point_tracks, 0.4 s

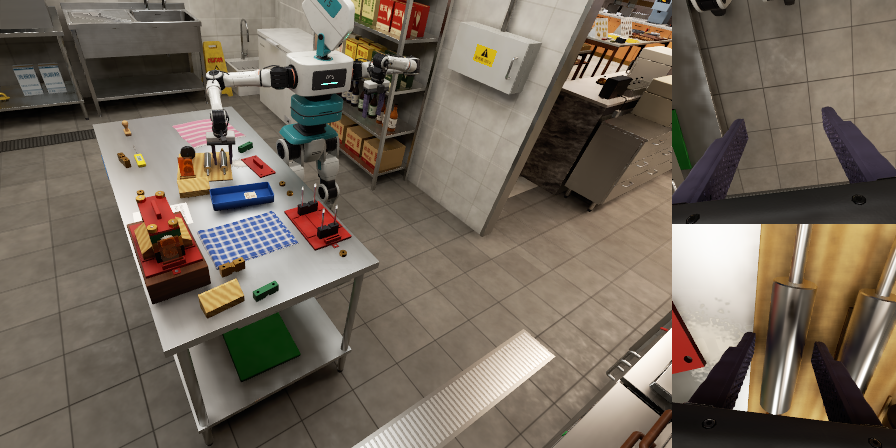R -563 -312 1834, -14 65 75, -96 10 -27, 61. L 182 -564 1880, -10 77 63, 83 -28 48, 80. Base. Camera 1005, 10 -77 -63
0: (220.2, 140.9, 1.744)
1: (230.8, 160.1, 1.844)
2: (213.9, 160.9, 1.823)
10: (374.6, 89.5, 1.804)
11: (378.2, 111.5, 1.904)
12: (362.8, 114.2, 1.856)
base: (0.000, 0.000, 0.000)

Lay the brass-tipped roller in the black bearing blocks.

0: (220.3, 140.9, 1.744)
1: (226.6, 160.3, 1.839)
2: (218.1, 160.7, 1.828)
10: (374.7, 89.5, 1.804)
11: (378.2, 111.5, 1.904)
12: (362.8, 114.2, 1.856)
